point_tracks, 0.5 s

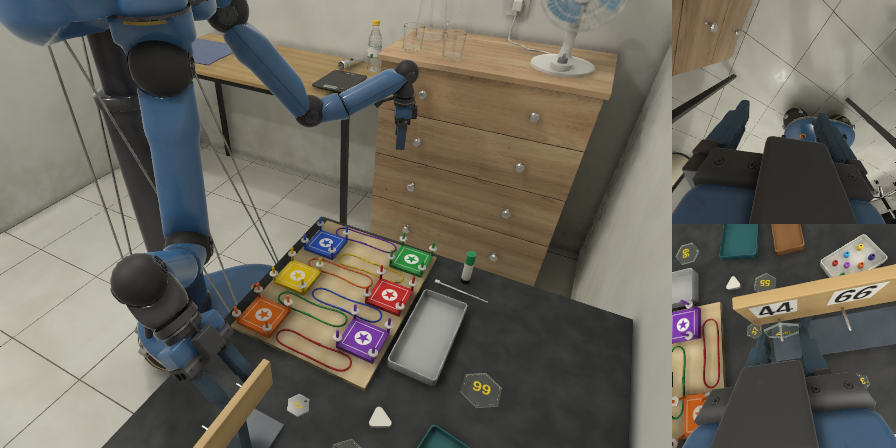R -150 255 701, 58 79 20, -48 53 -70, 43. L 215 -286 1544, -1 79 61, -9 61 -79, 94. Base. Camera 739, 1 -79 -61
0: (185.7, 332.0, 0.676)
1: (249.2, 374.6, 0.723)
2: (223.3, 407.0, 0.679)
10: (402.4, 103.7, 1.471)
11: (399.4, 145.8, 1.499)
12: (398.6, 130.1, 1.589)
base: (0.000, 0.000, 0.000)

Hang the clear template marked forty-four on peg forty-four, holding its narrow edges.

0: (185.6, 332.0, 0.676)
1: (253.1, 369.5, 0.730)
2: (218.6, 412.8, 0.671)
